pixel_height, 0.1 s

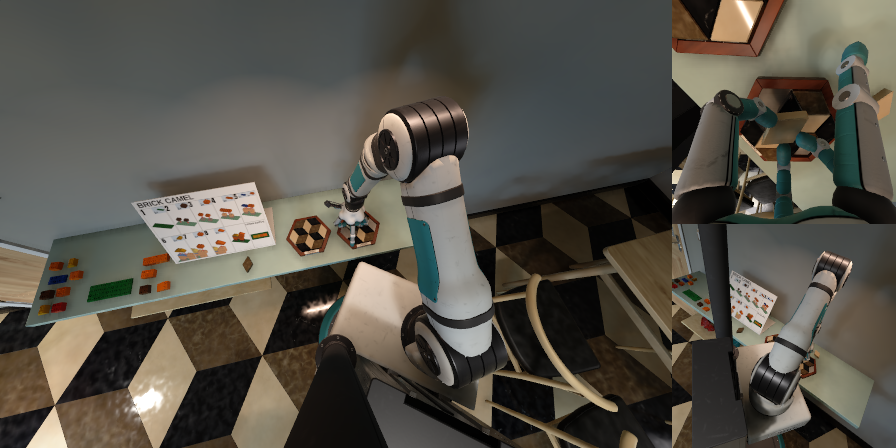R 64 867 400, 0 100 0, 93 0 36, 32, tips 0 -26 133, 96 -31 143, 13 18 134, -14 19 133, -90 -30 145. Base. Camera 937, 0 91 41, 100 0 0

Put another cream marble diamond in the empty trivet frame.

R345225068500513500485t500513491i503499498m492489492r507490492l501501501 B500500500
